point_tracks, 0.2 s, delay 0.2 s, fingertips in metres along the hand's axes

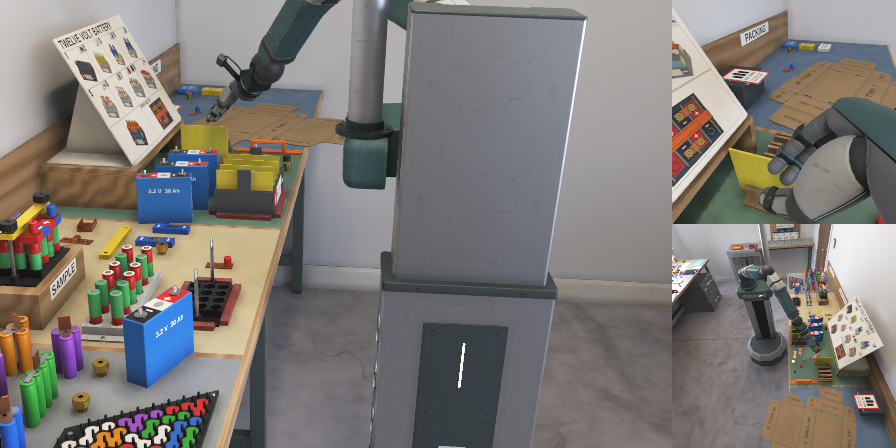R -302 -266 1882, -69 66 29, 5 -36 93, 13, tips 15 33 124, 21 61 125, 4 61 125. Base. Camera 1431, 4 -93 -37
0: (243.7, 79.3, 1.847)
1: (210.0, 115.8, 1.867)
2: (212.7, 112.7, 1.898)
3 thumb: (0.015, 0.033, 0.124)
4 index: (0.021, 0.061, 0.125)
5 middle: (0.004, 0.061, 0.125)
base: (0.000, 0.000, 0.000)

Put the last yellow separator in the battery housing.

0: (243.9, 80.1, 1.852)
1: (210.3, 116.6, 1.871)
2: (213.0, 113.5, 1.902)
4 index: (0.020, 0.062, 0.126)
base: (0.061, 0.000, 0.002)
